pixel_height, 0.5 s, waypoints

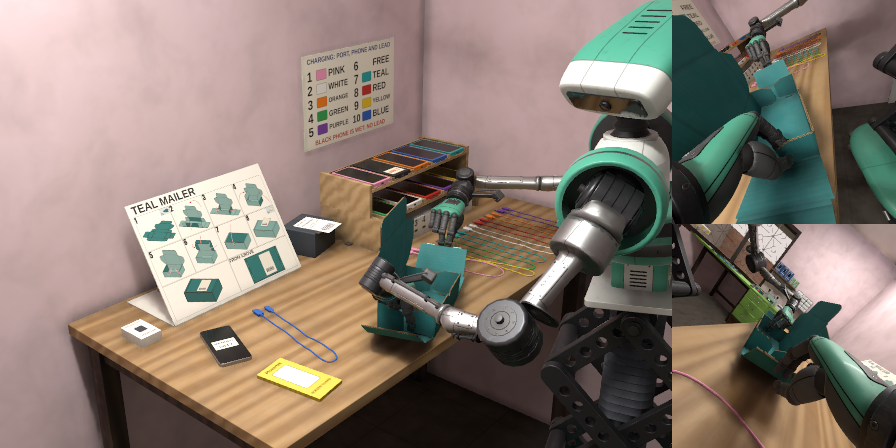R 271 846 1906, -26 86 -45, -34 -51 -79, 7, tips 15 36 124, 24 58 125, 6 57 124, -10 40 66, -22 39 59. L 156 884 1579, 25 96 9, -21 15 -97, 0, tips 15 -39 124, 24 -51 126, 6 -53 125, -10 -43 56, -22 -41 51. Base. Camera 921, -1 38 93, 100 2 0

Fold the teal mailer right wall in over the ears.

R440242103500500500536t500482500i500517501m500525502r500500501l501500500 L412324028498500497500t501489496i498507497m499504498r500501500l500500501 B500500500
